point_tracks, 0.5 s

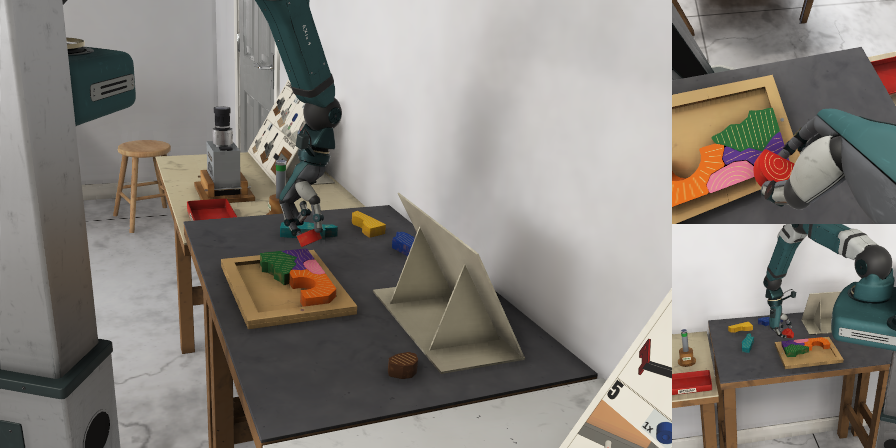R -56 14 1279, 31 94 -17, -75 35 57, 20, tips 15 21 124, 15 67 125, 7 45 63. Base. Camera 557, 4 -93 -36
0: (289.0, 174.5, 1.299)
1: (314.1, 226.4, 1.267)
2: (299.6, 233.3, 1.290)
3: (0.015, 0.021, 0.124)
4: (0.015, 0.067, 0.125)
5: (0.007, 0.045, 0.063)
base: (0.000, 0.000, 0.000)

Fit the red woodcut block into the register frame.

0: (294.8, 187.6, 1.181)
1: (310.7, 250.7, 1.187)
2: (297.3, 252.6, 1.187)
3: (0.015, 0.030, 0.122)
4: (0.016, 0.059, 0.123)
